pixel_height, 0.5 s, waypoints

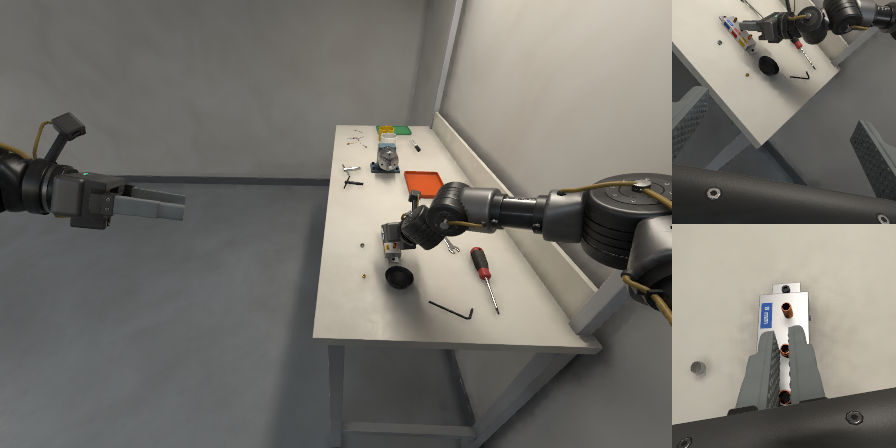R 166 499 605, -10 68 72, 99 0 14, 9. L -243 230 348, 86 40 31, 47 -37 -80, 110. Camera 544, 0 61 79, 100 0 0

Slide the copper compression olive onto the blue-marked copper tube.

R394224065488500498491 L174204314
